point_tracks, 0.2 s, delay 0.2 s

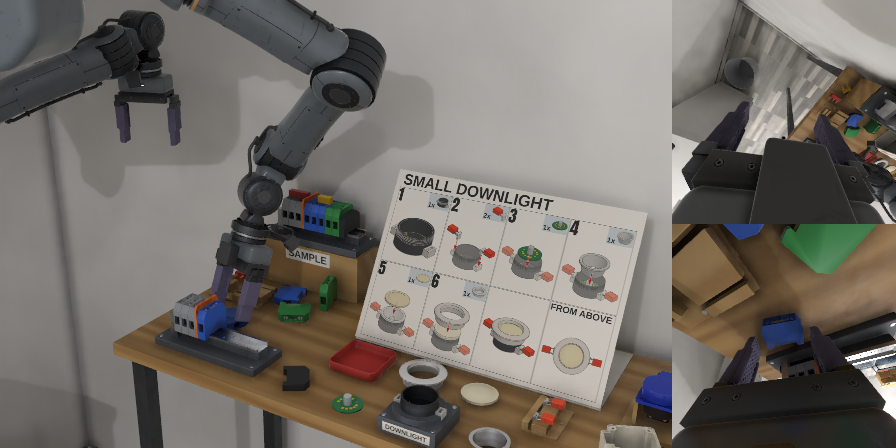R -187 146 1502, -26 96 13, 65 27 -71, 70. L -366 -172 1672, 0 93 36, 98 7 -19, 94. Base. Camera 707, 0 -93 -36
0: (246.4, 240.8, 1.487)
1: (215.5, 297.1, 1.534)
2: (244.3, 314.4, 1.470)
10: (144.1, 75.2, 1.629)
11: (176.4, 137.3, 1.661)
12: (122.2, 134.3, 1.683)
base: (0.000, 0.000, 0.000)

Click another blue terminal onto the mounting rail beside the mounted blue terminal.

0: (246.5, 248.7, 1.493)
1: (221.7, 308.3, 1.525)
2: (237.7, 318.0, 1.490)
10: (143.9, 75.2, 1.629)
11: (176.2, 137.4, 1.661)
12: (121.9, 134.3, 1.683)
